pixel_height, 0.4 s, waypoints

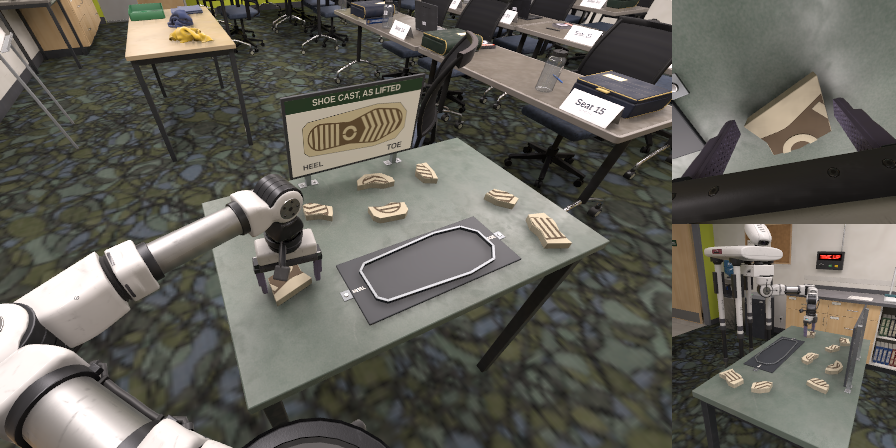R -96 551 397, 0 100 -1, -95 0 -30, 103. Base. Head -9 44. Camera 578, 0 69 72, 100 0 0

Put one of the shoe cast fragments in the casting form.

R290280026500500500470 B500500500
